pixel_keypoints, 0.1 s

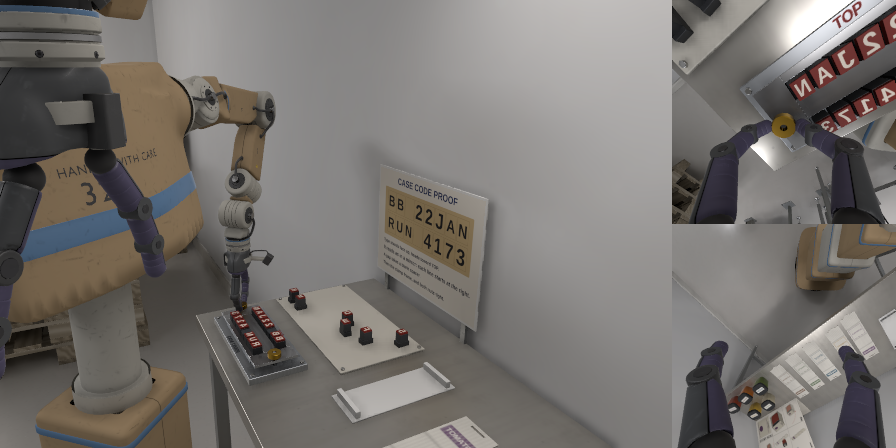R -165 50 335, -1 95 30, 28 -29 92, 126, tips 0 -74 146, 0 74 147. L -241 200 1287, -1 95 30, -9 30 -95, 24, tips 0 21 146, 0 -21 147. Base. Camera 630, 0 -95 -30

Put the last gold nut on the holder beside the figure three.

R224336501154697501318551501i500500500 L403549500406622497405608502t500502500i500498500 B500500500
